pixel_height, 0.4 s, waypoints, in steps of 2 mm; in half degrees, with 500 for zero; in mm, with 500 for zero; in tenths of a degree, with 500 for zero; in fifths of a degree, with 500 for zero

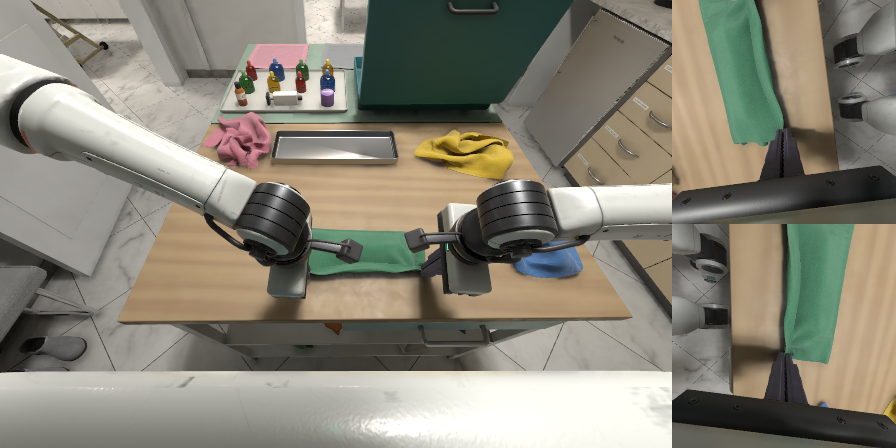R 186 463 211, 0 98 21, 8 -21 97, 1. L -65 463 207, 0 98 21, -4 21 -98, 2. Base. Head 0 55. Camera 1309, 0 82 57, 100 0 0

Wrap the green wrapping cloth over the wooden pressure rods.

R428272421500500500499 L303274421500500500503 B500500500
